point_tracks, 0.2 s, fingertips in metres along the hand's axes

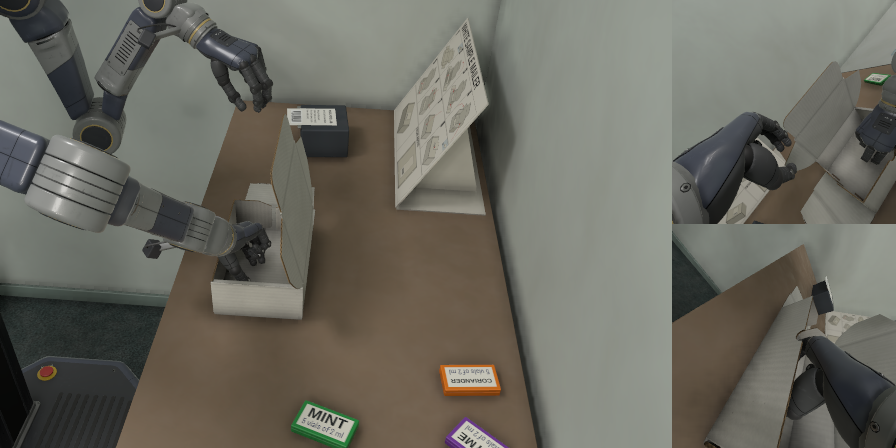R -153 89 1283, 38 73 56, 7 -63 78, 58, tips 15 11 124, 24 84 125, 6 83 125, -10 40 66, -22 39 59. L -155 -217 1255, 29 81 50, -84 -3 55, 26, tips 15 -26 124, 23 -67 125, 6 -67 125, -9 -40 66, -21 -39 60. Base. Camera 895, 4 -78 -62
0: (220.9, 223.4, 1.216)
1: (248.5, 285.9, 1.253)
2: (255.2, 257.1, 1.313)
3 thumb: (0.015, 0.011, 0.124)
4 index: (0.024, 0.084, 0.125)
5 middle: (0.006, 0.083, 0.125)
6 ring: (-0.010, 0.040, 0.066)
7 little: (-0.022, 0.039, 0.059)
10: (224.1, 39.5, 1.195)
11: (239.3, 103.3, 1.268)
12: (258.8, 101.8, 1.243)
13 thumb: (0.015, -0.026, 0.124)
14 index: (0.023, -0.067, 0.125)
15 middle: (0.006, -0.067, 0.125)
16 ring: (-0.009, -0.040, 0.066)
17 little: (-0.021, -0.039, 0.060)
base: (0.000, 0.000, 0.000)

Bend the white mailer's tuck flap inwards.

0: (220.9, 223.5, 1.217)
1: (248.5, 286.0, 1.254)
2: (255.2, 257.2, 1.314)
4 index: (0.024, 0.083, 0.125)
7 little: (-0.022, 0.040, 0.059)
10: (230.9, 34.0, 1.169)
11: (245.2, 100.8, 1.237)
12: (267.2, 97.1, 1.217)
13 thumb: (0.015, -0.027, 0.124)
14 index: (0.023, -0.068, 0.125)
15 middle: (0.007, -0.067, 0.125)
16 ring: (-0.010, -0.040, 0.065)
17 little: (-0.022, -0.039, 0.059)
